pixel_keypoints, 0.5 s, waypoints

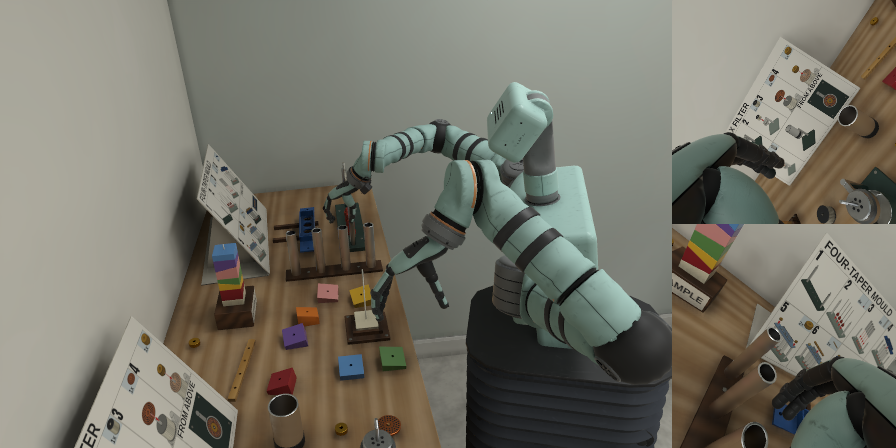R 14 -14 1513, 9 88 47, -94 -8 33, 40, tips 13 13 104, 20 65 106, 5 65 105. L 114 125 858, 12 95 27, 99 -13 4, 81, tips 13 10 103, 18 -89 104, 3 -90 105. Base. Camera 1748, -9 -88 -47

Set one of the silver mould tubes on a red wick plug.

R502446509518508508494505510t500500500i500500500m500500499 L567510500 B500500500
